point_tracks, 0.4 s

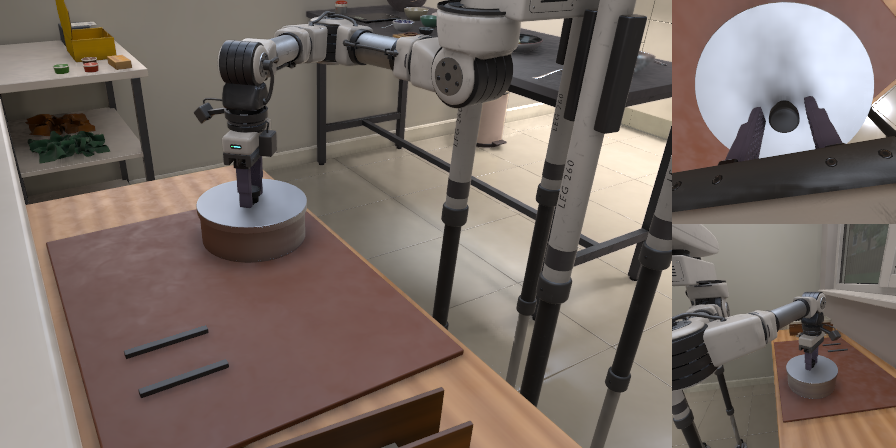R -146 -53 1019, -1 88 47, 20 -46 87, 45. Base. Camera 534, 1 -88 -48
0: (246.4, 126.1, 0.962)
1: (244.0, 200.7, 0.991)
2: (256.3, 185.0, 1.047)
base: (0.000, 0.000, 0.000)

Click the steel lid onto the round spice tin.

0: (245.7, 115.7, 0.954)
1: (243.3, 191.3, 0.982)
2: (255.8, 176.0, 1.039)
